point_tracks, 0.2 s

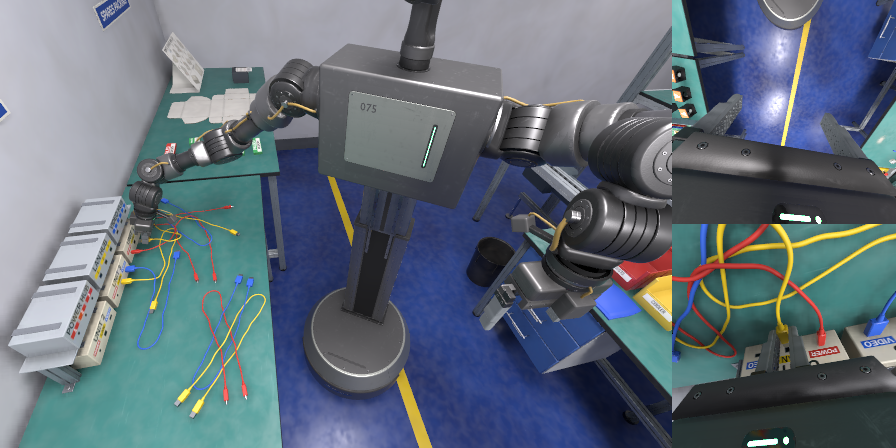R -689 52 1096, -38 71 60, 22 70 -68, 14. L 298 148 483, -5 71 71, 99 -6 14, 110. Camera 883, 5 -70 -71
0: (145.1, 213.4, 1.025)
1: (145.9, 234.1, 1.108)
2: (143.9, 240.8, 1.085)
10: (565.6, 271.3, 0.399)
11: (557.4, 311.6, 0.492)
12: (483.7, 320.2, 0.475)

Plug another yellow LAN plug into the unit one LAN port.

0: (145.9, 213.9, 1.026)
1: (144.2, 235.5, 1.102)
2: (143.0, 239.6, 1.088)
10: (565.9, 271.1, 0.399)
11: (557.6, 311.5, 0.492)
12: (484.0, 320.0, 0.475)
